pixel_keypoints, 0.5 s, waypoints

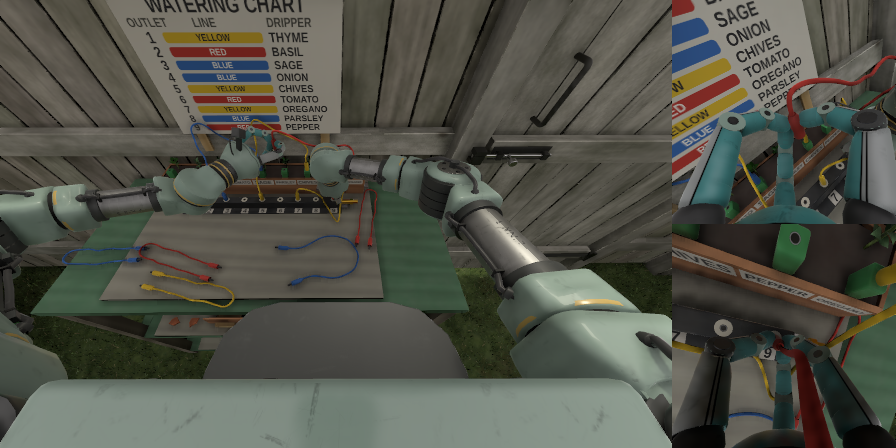R 1 -102 779, 10 20 98, 97 18 -14, 4, tips 0 -20 144, 3 2 148, -6 3 147. L -168 -219 592, 52 -65 56, 85 31 -43, 8, tips 0 26 131, 5 2 132, -4 0 132. Base. Head 0 53. Camera 633, 0 -60 -80

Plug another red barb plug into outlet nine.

R495442520490458521509463513t500532479i457475448m542477452 L402409501441376498431374505t500491496i480506482m519509482 B500500500 E500500
